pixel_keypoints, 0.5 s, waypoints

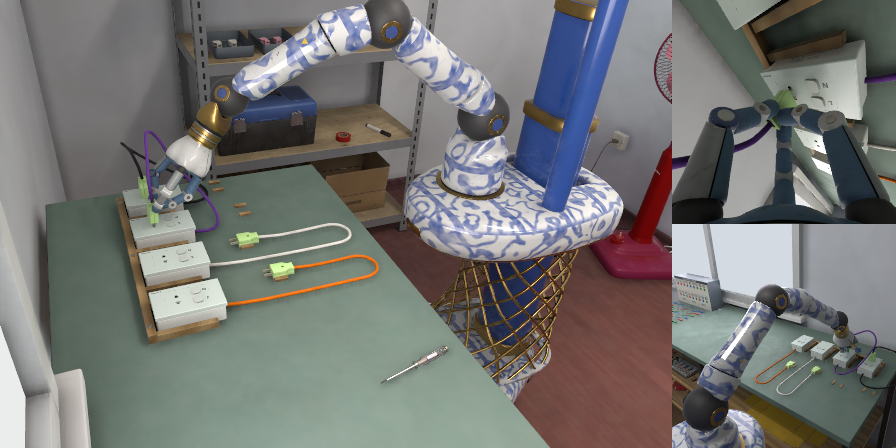R -348 -39 1145, -57 81 12, 77 58 -27, 6, tips 0 -15 146, 1 0 139, -15 9 146. Base. Camera 686, 5 -84 -54

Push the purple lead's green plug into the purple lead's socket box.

R357407509322478508328486509t499520489i491496494m525482482 B500500500
